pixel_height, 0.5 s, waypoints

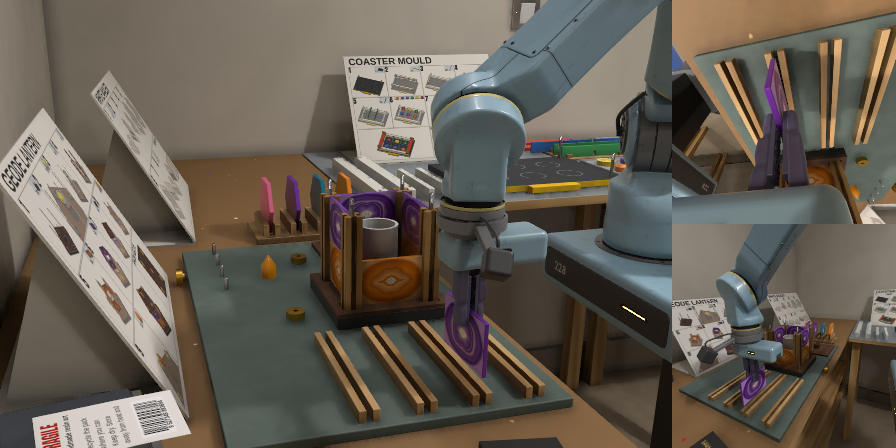R 135 307 704, 0 100 0, -96 0 -29, 4. Base. Camera 406, 0 29 96, 100 0 0

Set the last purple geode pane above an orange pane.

R437226169500433500496 B500500500
